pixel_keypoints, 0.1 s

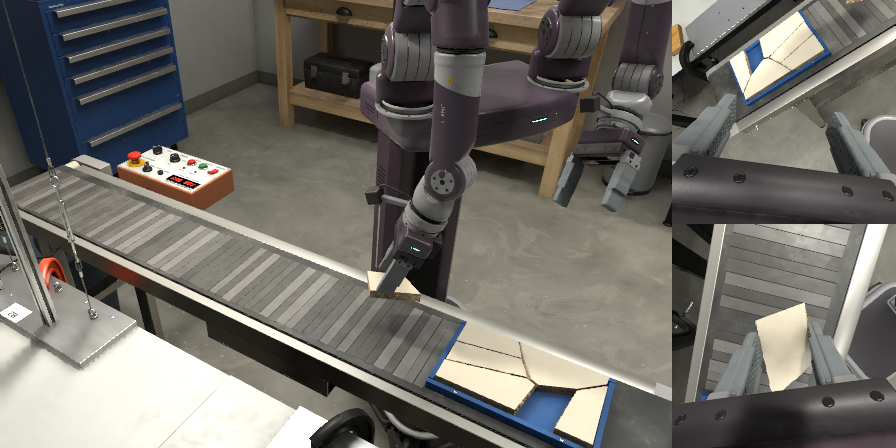R 90 91 959, -37 74 57, 13 -56 82, 48. L 416 -40 922, -42 90 -6, -36 -10 93, 94. Base. Camera 703, 1 -83 -55

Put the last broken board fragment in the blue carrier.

R608517473577616472572581465 L774367500721460500774466500 B500500500
